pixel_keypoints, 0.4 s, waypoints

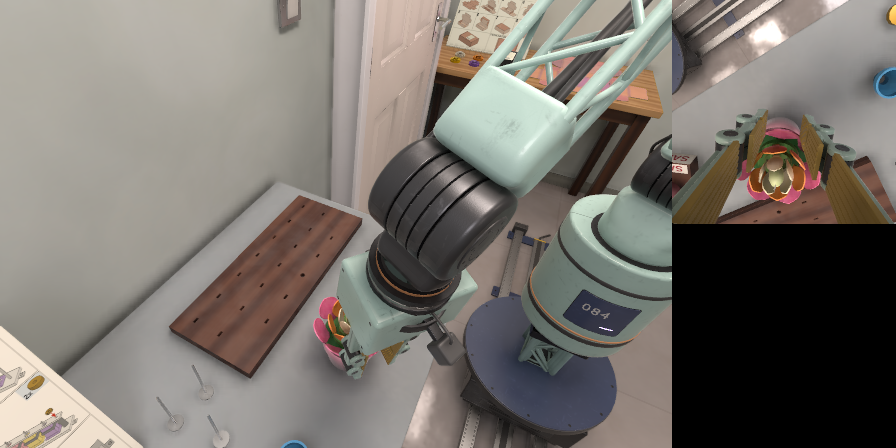R 55 198 557, -8 62 78, -91 26 -31, 45. Camera 636, 3 -73 -68

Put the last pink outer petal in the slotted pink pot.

R544631528551682510516703512
